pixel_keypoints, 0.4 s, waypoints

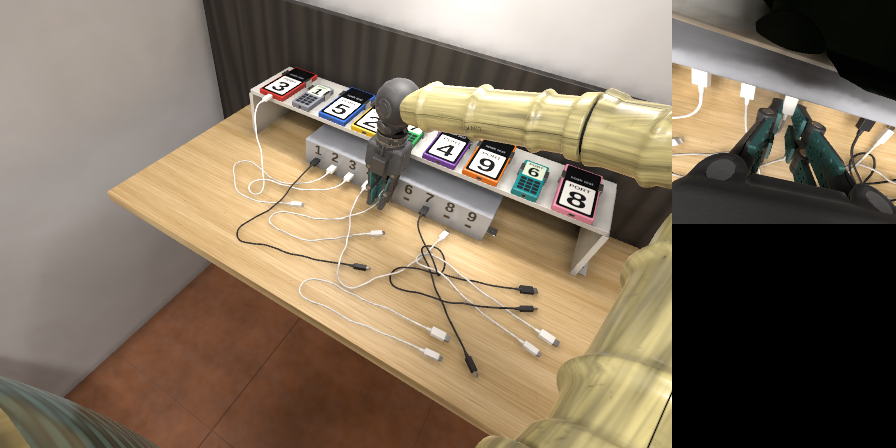R 101 -65 865, -7 69 72, 84 42 -33, 15. Camera 1427, 6 -68 -73

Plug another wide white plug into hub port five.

R552390505540452502547457508
